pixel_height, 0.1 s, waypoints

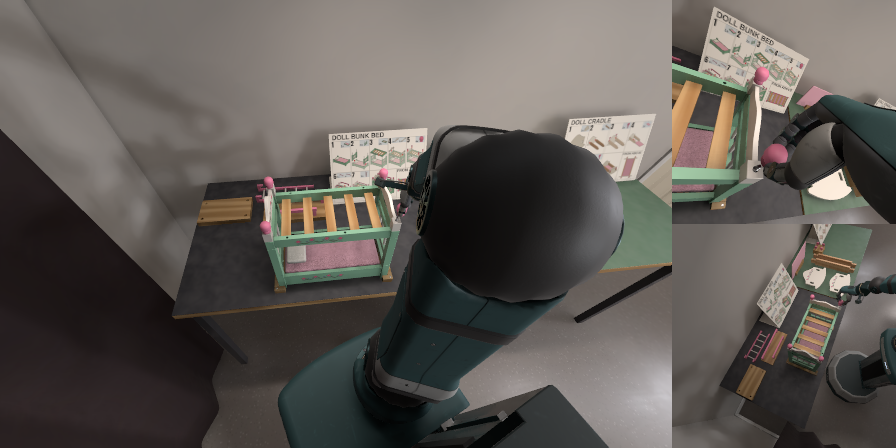R 181 536 508, -11 99 3, 39 1 92, 20, tips 15 28 124, 21 65 126, 4 61 126. Base. Camera 895, 0 77 64, 100 0 0

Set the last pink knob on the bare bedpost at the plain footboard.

R400209353500500501486t501512497i499491498m500497499 B500500500
